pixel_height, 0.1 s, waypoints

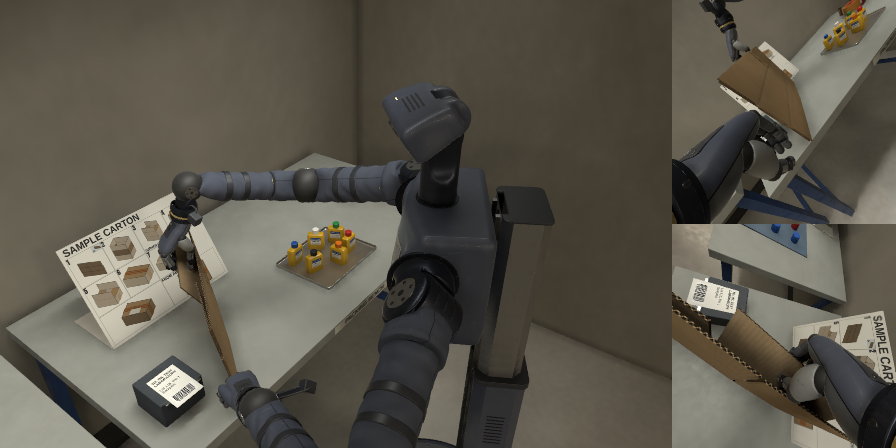R -392 852 1141, 30 95 14, -86 33 -39, 0, tips 15 45 121, 19 57 124, 4 57 124, -13 56 123, -28 57 109. L -204 950 786, -12 97 23, 43 26 -86, 11, tips 15 -34 125, 21 -60 125, 4 -59 125, -12 -60 122, -28 -62 109. Base. Camera 1088, -1 54 84, 100 2 0

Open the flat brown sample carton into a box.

R192266236500500500500t501525485i500478489m500491495r500499500l501498499 L250397128500500500499t500500500i500500501m500500499r500499500l500500500 B500500500
